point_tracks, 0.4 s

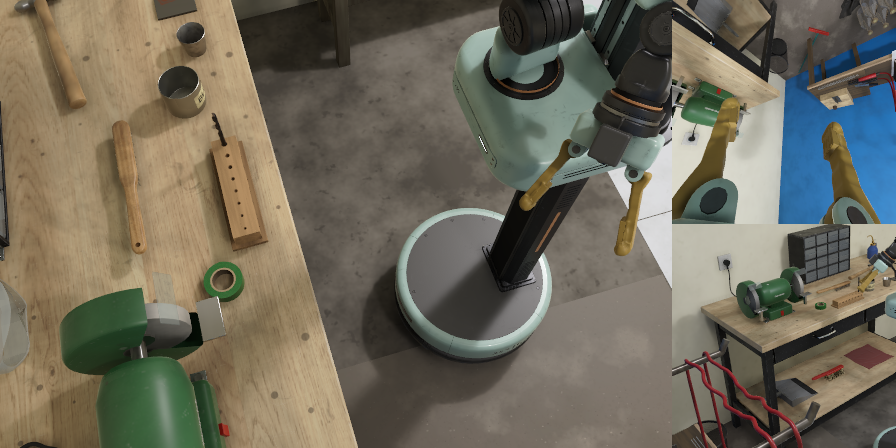R 277 -3 741, -26 85 46, 80 45 -39, 100. Camera 1117, -5 -43 -90
0: (622.6, 124.1, 0.687)
1: (527.0, 197.4, 0.765)
2: (625.7, 244.0, 0.718)

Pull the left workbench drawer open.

0: (609.2, 144.6, 0.723)
1: (519.3, 212.6, 0.802)
2: (612.7, 257.9, 0.754)
